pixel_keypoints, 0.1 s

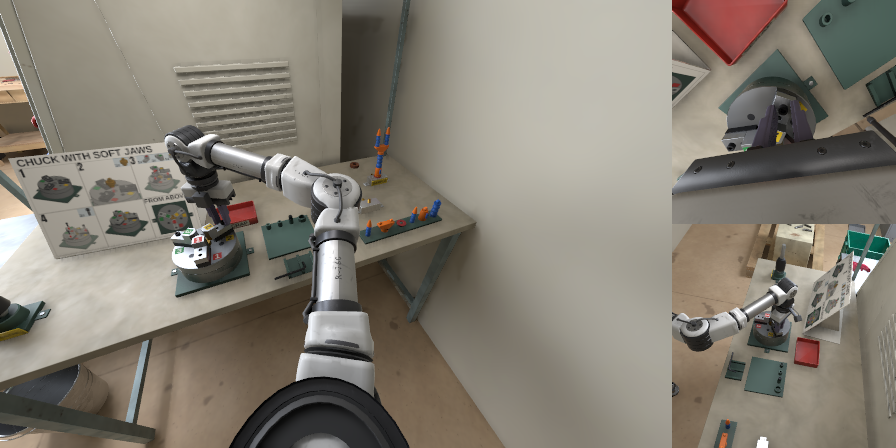R -330 -12 647, -1 74 67, 100 6 -6, 20. Base. Camera 547, 0 -74 -67

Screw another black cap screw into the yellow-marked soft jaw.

R370439499378495489392490511 B500500500
